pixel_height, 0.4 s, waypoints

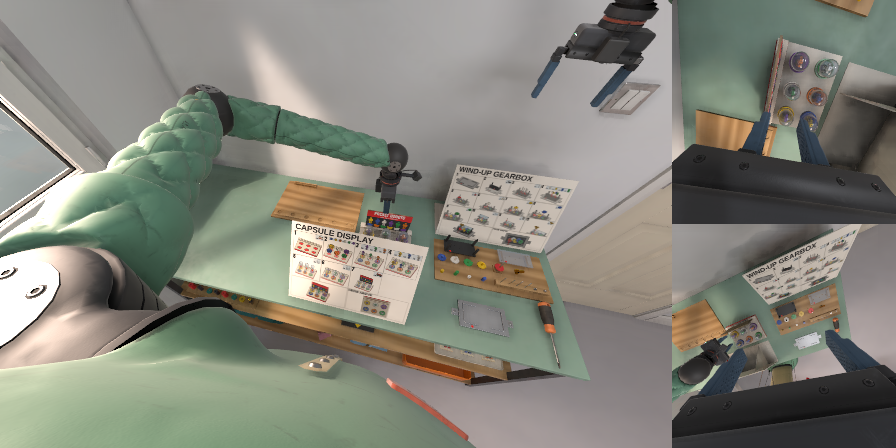R 528 243 556, 0 100 0, 93 0 -38, 110. L 184 634 570, 8 100 -2, -22 0 -98, 38. Base. Head 22 52. Camera 837, 0 79 61, 100 0 0

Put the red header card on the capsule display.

R566095594500500500500 L386208227499500500500
